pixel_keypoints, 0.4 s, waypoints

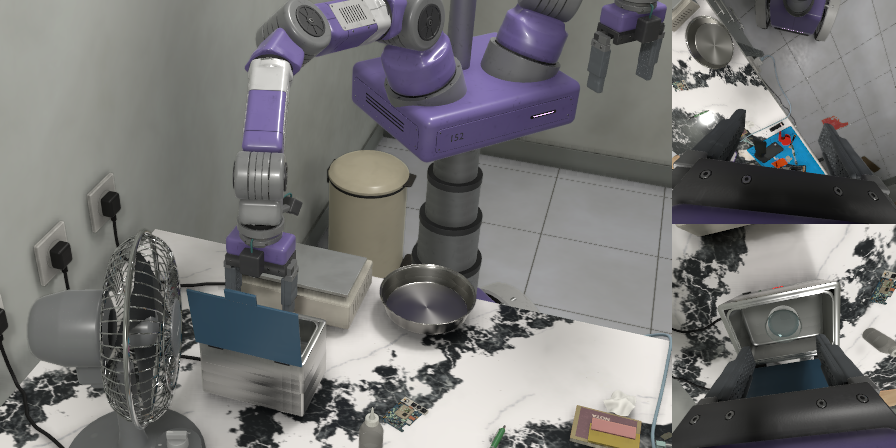R -116 121 1479, -4 85 52, 95 19 -25, 78. L 463 -240 1553, -2 82 57, 88 -26 40, 94. Camera 1117, 2 -82 -57

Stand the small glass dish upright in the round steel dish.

R425589533400666534456686536 L795175500
